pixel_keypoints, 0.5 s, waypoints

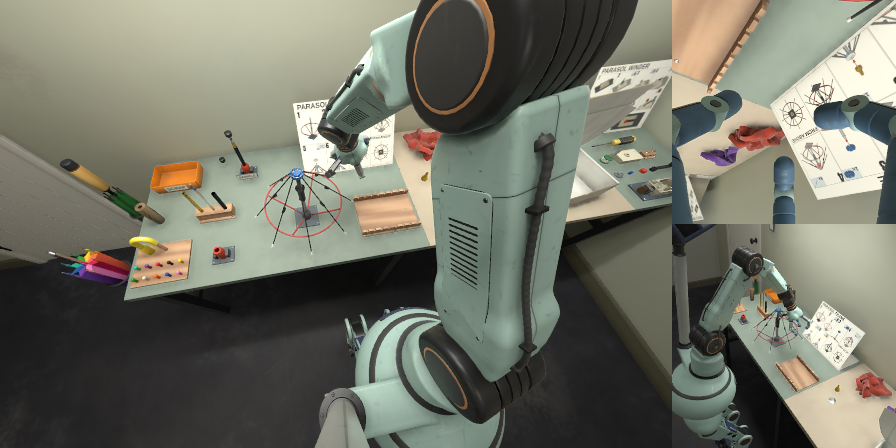R 64 -202 724, 23 7 97, -36 -92 15, 59, tips 0 -45 146, 28 17 135, -30 17 136. Base. Camera 774, 0 -46 -89

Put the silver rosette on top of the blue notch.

R551385622558423591548404603t500511491i499498498m502499496 B500500500
